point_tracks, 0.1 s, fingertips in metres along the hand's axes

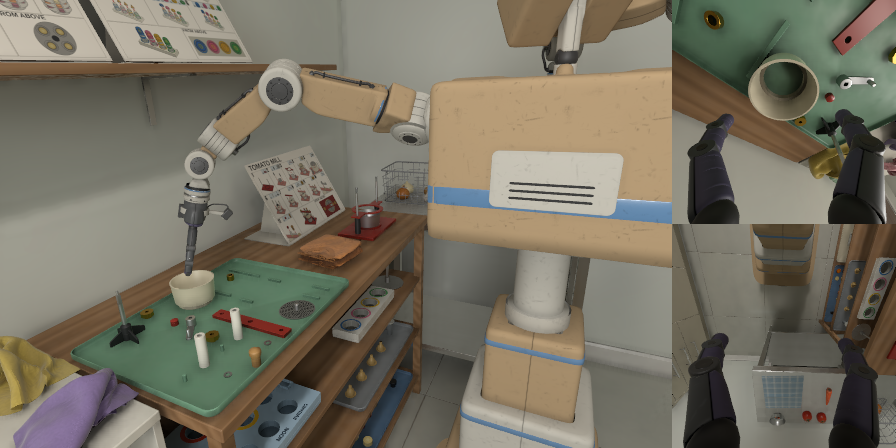R 536 -188 1039, 5 94 32, -88 -11 46, 126, tips 0 -74 146, 0 74 147. L -359 84 1027, -20 95 25, 29 30 -91, 122, tips 0 69 146, 0 -69 147. Base. Camera 518, -5 -94 -33
0: (557.2, 96.7, 1.000)
1: (585.5, 148.0, 1.005)
2: (519.4, 146.5, 1.072)
3 thumb: (0.000, -0.074, 0.146)
4 index: (0.000, 0.074, 0.147)
10: (193.9, 210.3, 0.998)
11: (187.4, 268.6, 0.963)
12: (189.1, 247.1, 1.092)
13 thumb: (0.000, 0.069, 0.146)
14 index: (0.000, -0.069, 0.147)
base: (0.000, 0.000, 0.000)

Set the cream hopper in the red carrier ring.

10: (193.9, 213.0, 1.000)
11: (187.4, 271.2, 0.965)
12: (189.1, 249.5, 1.094)
